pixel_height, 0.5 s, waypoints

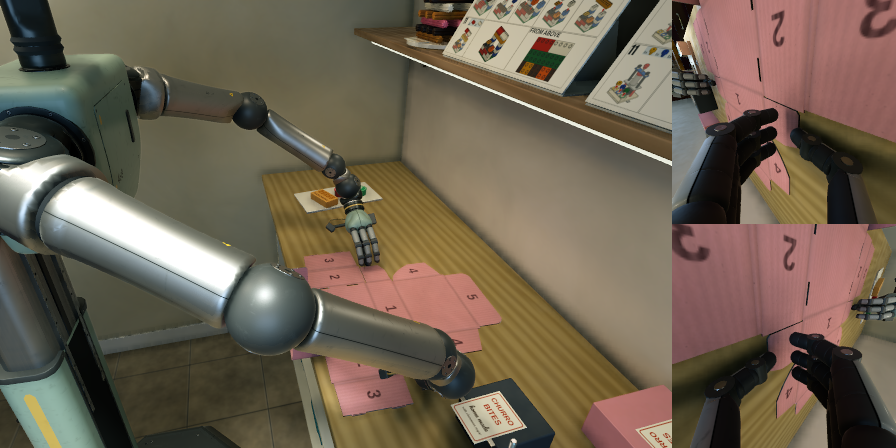R 168 702 641, -6 67 74, -24 -73 64, 16, tips 0 -18 145, 23 15 146, 0 15 146, -23 15 146. L 92 704 1007, 24 67 -71, -4 73 68, 15, tips 0 17 144, 23 -16 146, 0 -16 146, -23 -16 146. Base. Camera 730, 0 50 86, 100 0 0

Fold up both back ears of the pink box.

R413345053500500501499t500501500i500500500m500500500r500500500 L368254051500500500491t500502500i500500500m500500500r500500500 B500500500
